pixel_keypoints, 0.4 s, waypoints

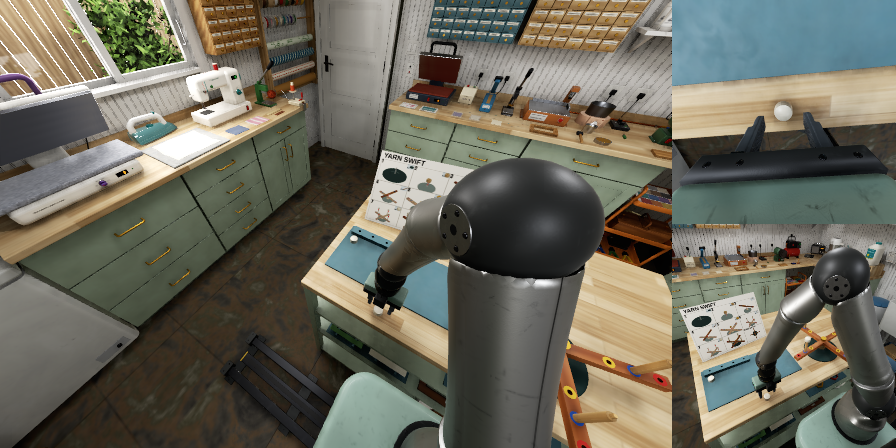R 137 250 693, 0 68 73, 85 38 -36, 55. Base. Camera 727, 0 -68 -73

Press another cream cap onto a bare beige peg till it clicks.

R548596525531614521553632522 B500499500
